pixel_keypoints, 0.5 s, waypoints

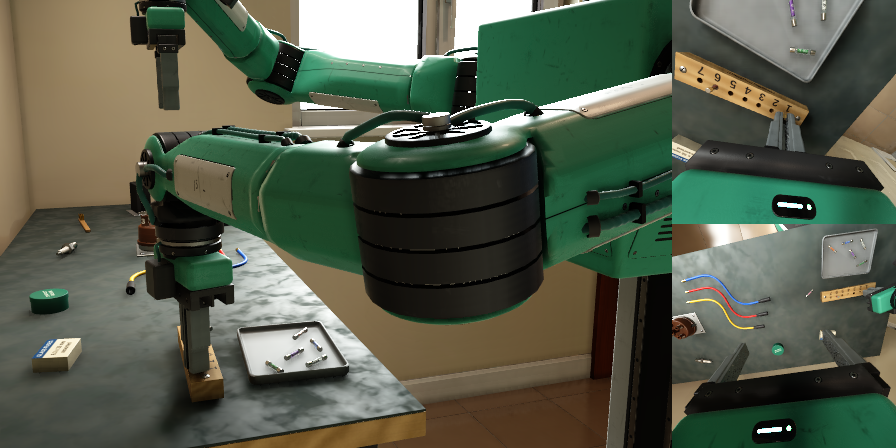R -237 -174 929, 1 98 20, 30 18 -93, 110. L -151 145 710, 0 98 20, 54 17 -82, 5. Camera 1117, -1 -98 -20

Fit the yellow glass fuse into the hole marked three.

R328184500330315500336316500 L357505493364670500356661494
